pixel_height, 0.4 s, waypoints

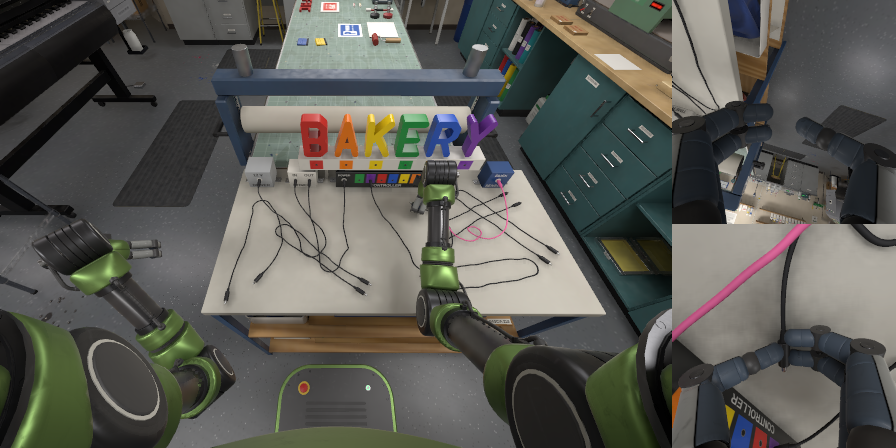R 283 695 558, -6 100 2, -36 0 -93, 2, tips 0 -9 125, 12 9 130, -12 10 131. L -488 586 318, 12 87 48, -98 19 -10, 21, tips 0 20 130, 12 -18 131, -12 -18 131. Base. Head 0 55. Camera 702, 0 82 57, 100 0 0

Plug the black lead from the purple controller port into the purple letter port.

R425196054498518500498t500516488i500485490m500482488 L148251116500500500499t500500500i500500500m500499500 B500500500
